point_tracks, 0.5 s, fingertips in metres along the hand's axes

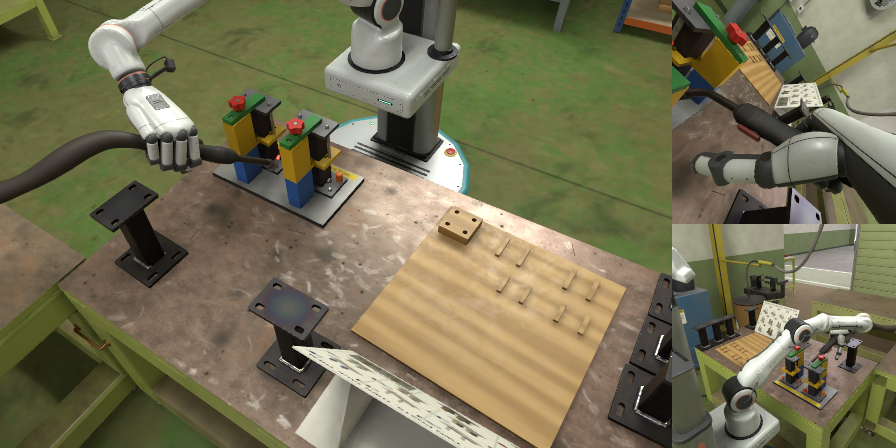R -337 -100 1140, -3 87 48, 77 33 -54, 28, tips 129 0 139, 29 58 147, 10 42 109, -10 41 98, -25 40 90. Base. Camera 981, -5 -65 -76
0: (171.4, 122.3, 1.082)
1: (171.0, 173.1, 1.153)
2: (184.9, 179.5, 1.127)
3 thumb: (0.129, 0.000, 0.139)
4 index: (0.029, 0.058, 0.147)
5 middle: (0.010, 0.042, 0.109)
6 ring: (-0.010, 0.041, 0.098)
7 little: (-0.025, 0.040, 0.090)
base: (0.000, 0.000, 0.000)

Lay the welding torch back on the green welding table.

0: (168.9, 120.4, 1.071)
1: (168.6, 171.8, 1.142)
2: (182.6, 178.2, 1.116)
5 middle: (0.010, 0.042, 0.106)
7 little: (-0.024, 0.040, 0.090)
